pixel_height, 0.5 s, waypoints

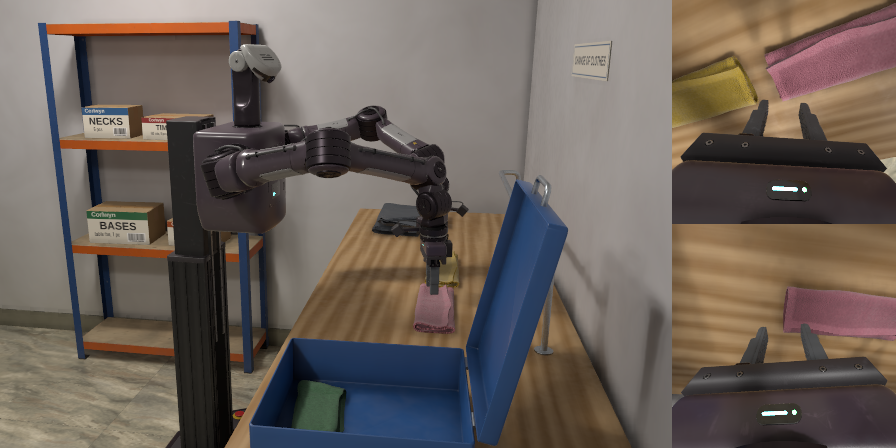R 238 545 1437, 2 100 1, -1 -1 100, 45. L 275 552 1700, 0 100 0, -56 0 -83, 42. Base. Camera 674, 0 26 97, 100 0 0

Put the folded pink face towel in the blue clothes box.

R434291104500522503500 L437261104500455501500 B500500500
